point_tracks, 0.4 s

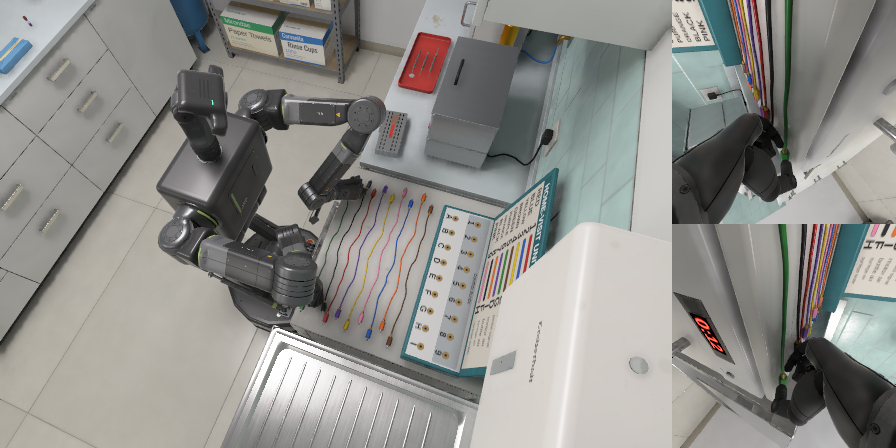R -102 253 1238, -33 92 22, 93 35 -9, 11, tips 17 28 107, 18 65 107, 6 43 74, -10 40 66, -22 39 60. L 59 -143 1414, 19 -49 85, -96 -27 5, 10, tips 17 -29 106, 18 -65 107, 6 -43 74, -10 -40 66, -21 -39 60. Base. Camera 1222, -7 -43 -90
0: (314.3, 270.1, 1.212)
1: (297.4, 302.9, 1.240)
2: (306.6, 306.5, 1.237)
3: (0.017, 0.028, 0.107)
4: (0.018, 0.065, 0.107)
5: (0.006, 0.043, 0.074)
6: (-0.010, 0.040, 0.066)
7: (-0.022, 0.039, 0.060)
10: (346.1, 197.4, 1.313)
11: (347.6, 181.3, 1.415)
12: (355.7, 183.6, 1.414)
13: (0.017, -0.029, 0.106)
14: (0.018, -0.065, 0.107)
15: (0.006, -0.043, 0.074)
16: (-0.010, -0.040, 0.066)
17: (-0.021, -0.039, 0.060)
base: (0.000, 0.000, 0.000)

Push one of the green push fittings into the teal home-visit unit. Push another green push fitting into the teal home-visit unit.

0: (314.4, 270.3, 1.212)
1: (298.5, 303.4, 1.240)
2: (305.6, 306.3, 1.238)
3: (0.017, 0.033, 0.107)
4: (0.018, 0.061, 0.108)
7: (-0.021, 0.039, 0.060)
10: (346.2, 197.4, 1.313)
11: (348.6, 181.6, 1.416)
12: (354.7, 183.3, 1.415)
13: (0.017, -0.034, 0.106)
14: (0.018, -0.060, 0.107)
15: (0.006, -0.044, 0.075)
16: (-0.010, -0.041, 0.066)
